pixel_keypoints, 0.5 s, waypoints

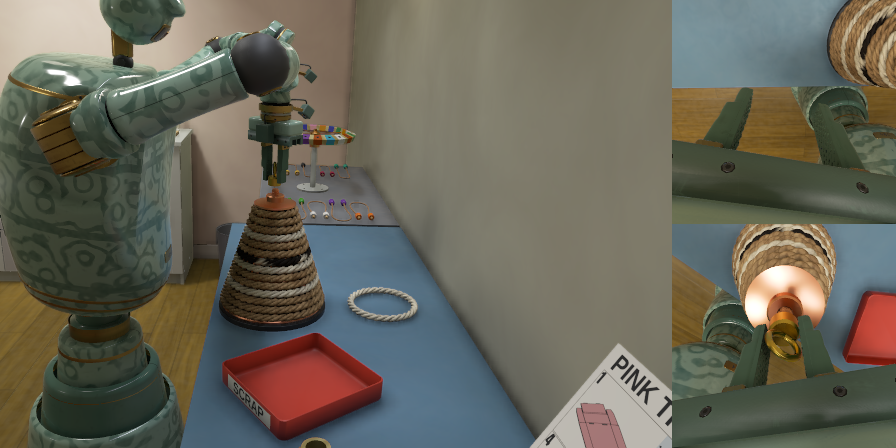R -131 -102 1237, -5 95 31, 83 21 -51, 27. L -152 -236 1443, -5 95 31, -15 30 -94, 58. Base. Camera 598, 6 -95 -31

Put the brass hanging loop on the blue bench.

R431337448429422453434429445 L439284498435361497442355497 B500500500
